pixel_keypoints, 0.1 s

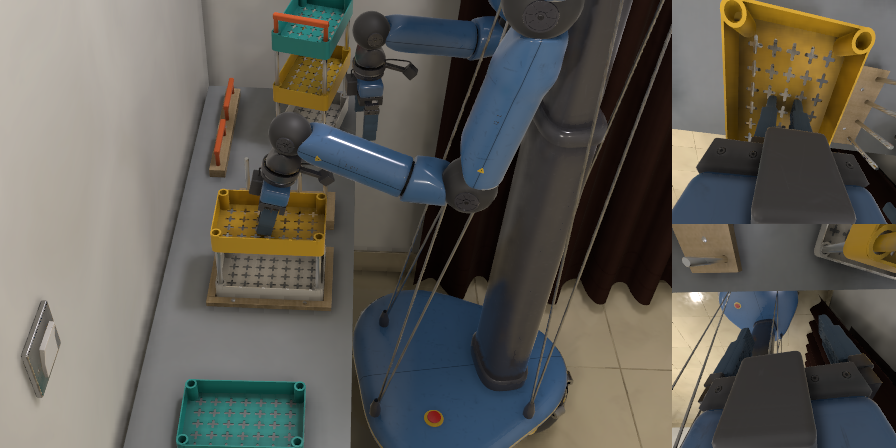R 64 -225 1813, -3 72 70, -14 -69 71, 94. L -134 -2 1586, -25 69 68, 4 -70 72, 22. Base. Camera 1264, 3 -72 -70

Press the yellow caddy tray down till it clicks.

R530275500531369500524321500 L443437506431493505429516505 B500500500
